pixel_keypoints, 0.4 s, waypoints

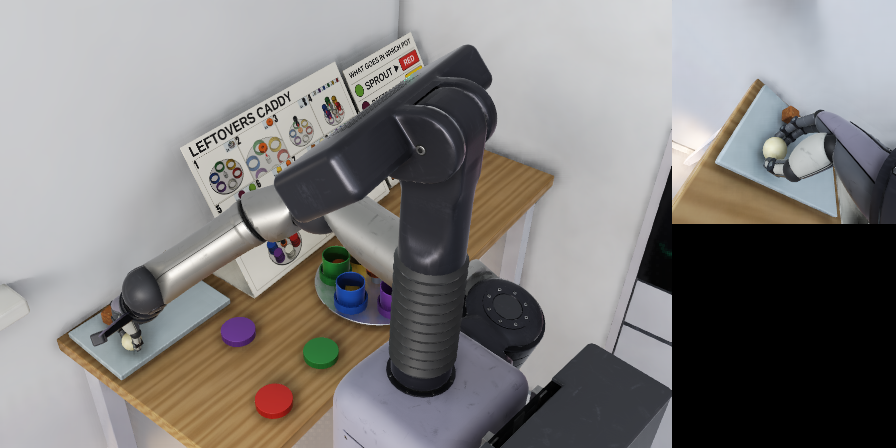R -338 190 1257, 0 79 61, -58 -50 65, 25, tips 13 21 104, 20 59 105, 5 58 105, -8 34 55. Base. Camera 950, 0 -79 -61

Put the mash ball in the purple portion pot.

R299543475314635480310619473t504531487i498483495m499484494r500500496 B500500500
